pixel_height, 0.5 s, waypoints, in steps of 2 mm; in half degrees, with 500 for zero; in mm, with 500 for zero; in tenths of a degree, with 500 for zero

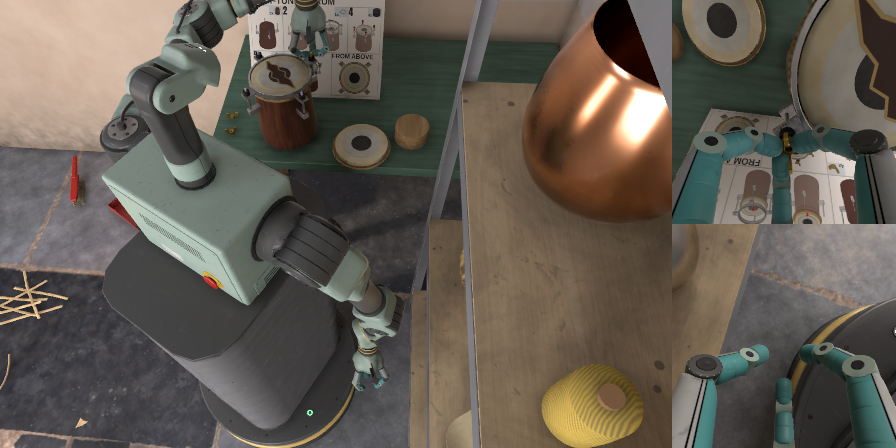R 36 1506 352, 1 91 -42, -94 15 30, 36, tips 0 -26 146, 22 13 147, -22 13 147. L -104 846 1087, 0 100 0, -85 0 -53, 9, tips 0 16 131, 9 -5 131, -8 -8 131. Base. Camera 1839, -4 85 53, 100 4 0

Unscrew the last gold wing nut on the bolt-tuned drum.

R368381166500500500501t500500501i501500500m500500500 L310054497500542499508t500505500i504498500m496497500 B500500500
